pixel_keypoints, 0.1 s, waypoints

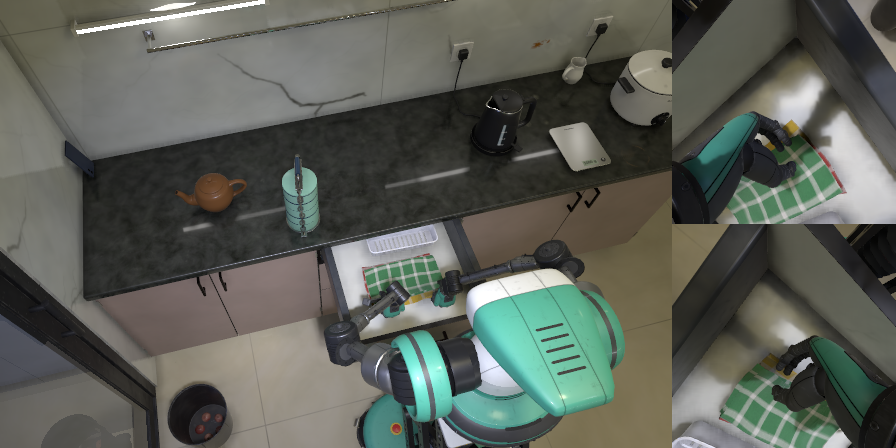R 378 231 1936, -18 -26 95, 18 94 29, 22, tips 15 28 124, 24 65 125, 7 66 125, -10 40 66, -21 39 60. L 166 268 1921, -18 -27 94, -17 -94 -30, 23, tips 15 -28 124, 24 -66 125, 6 -65 125, -10 -41 66, -21 -39 59. Base. Camera 2518, -1 -52 -85

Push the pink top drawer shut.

R616613495603584495604603496t500500500i500500499m500500500r500500500l500500499 L555637496545605495547620496t500501500i500500500m500500500r500500500l501500500 B500499500
